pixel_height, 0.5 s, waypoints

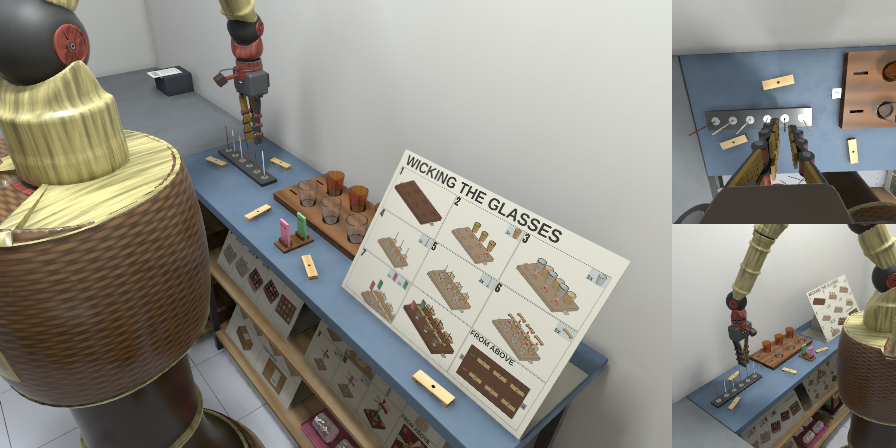R -213 546 1216, 0 100 0, 61 0 -79, 14. Camera 666, 0 57 82, 100 -1 0

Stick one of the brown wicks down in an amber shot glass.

R256144093500500500500
